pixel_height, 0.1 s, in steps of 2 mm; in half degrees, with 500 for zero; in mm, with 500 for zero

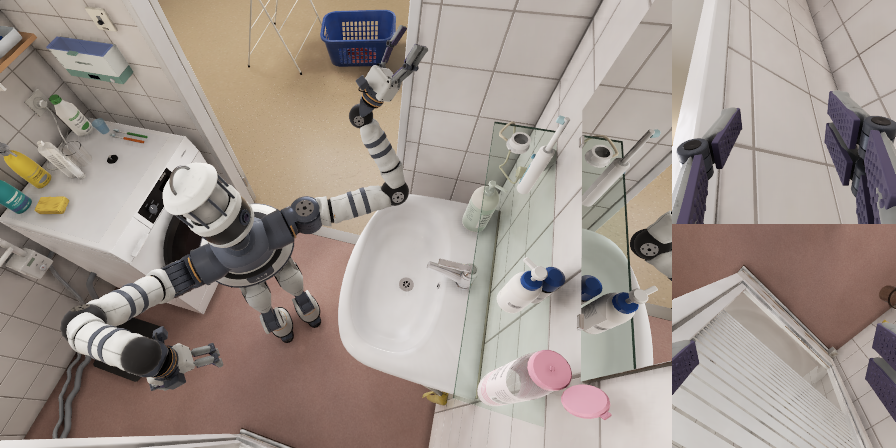R -428 927 122, 0 100 0, 89 0 46, 120. L 127 585 821, 53 -83 18, 47 11 -87, 66. Camera 2053, -8 87 48, 100 9 0

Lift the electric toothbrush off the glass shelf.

R192371564500500500500 L415042743506509515500
